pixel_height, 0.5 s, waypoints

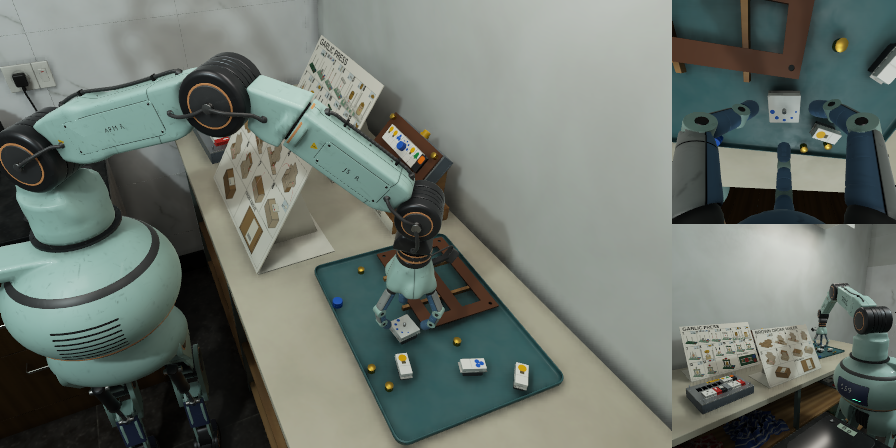R 131 724 603, 0 100 0, -2 0 -100, 65, tips 0 -41 146, 35 20 147, -35 20 146. Base. Camera 792, 0 64 77, 100 0 0

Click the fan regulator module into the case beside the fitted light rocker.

R404323038500500500501t500500500i500500500m500500500 B499500500
